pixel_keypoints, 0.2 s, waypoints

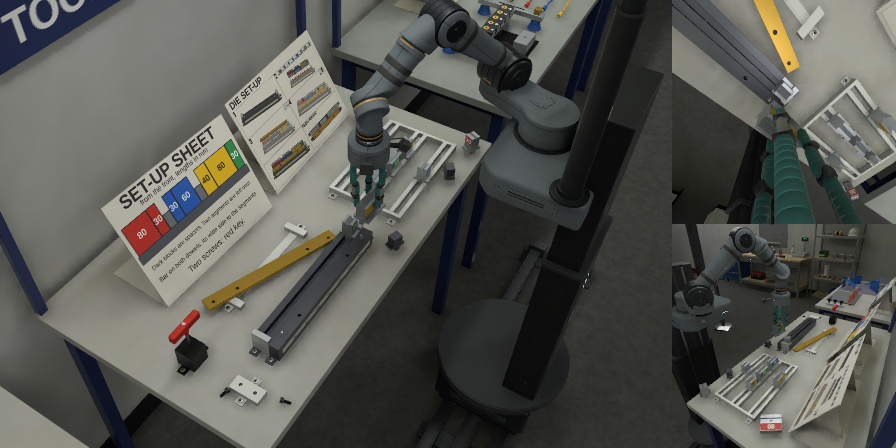R 80 -66 1809, 2 68 74, -81 -42 41, 44. Base. Camera 2295, 0 -68 -73

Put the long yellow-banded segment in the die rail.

R513422484522481487503468484
